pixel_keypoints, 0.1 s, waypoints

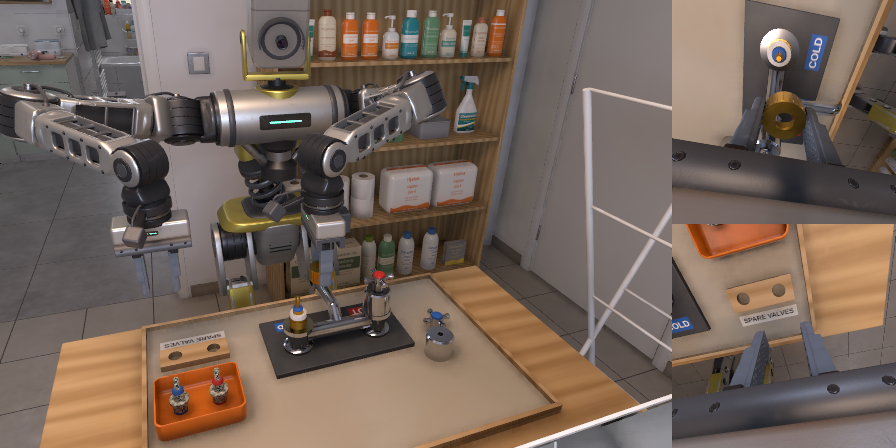R -286 99 781, -2 90 44, -94 13 -31, 36. L -25 82 822, -2 89 45, -28 -44 85, 40. Base. Camera 1437, 2 -90 -44

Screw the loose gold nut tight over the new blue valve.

R315491500343585500307593500 L461489472461580453464590493 B501500500
